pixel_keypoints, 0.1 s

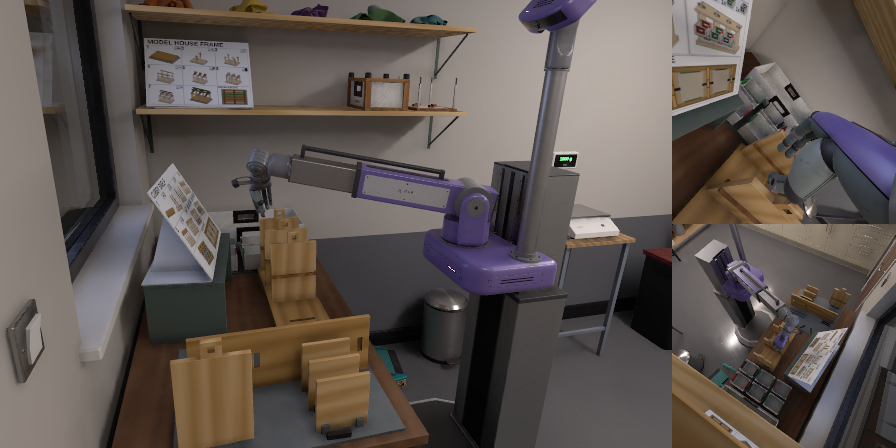R -260 -44 1559, 15 90 41, -36 -33 87, 30, tips 15 25 122, 21 70 123, 4 70 123, -12 70 119, -28 72 108. Base. Camera 757, 3 -95 -31

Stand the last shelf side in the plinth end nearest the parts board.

R414434480422488477418479484t500499500i500501500m500500500l501500500 B500500500
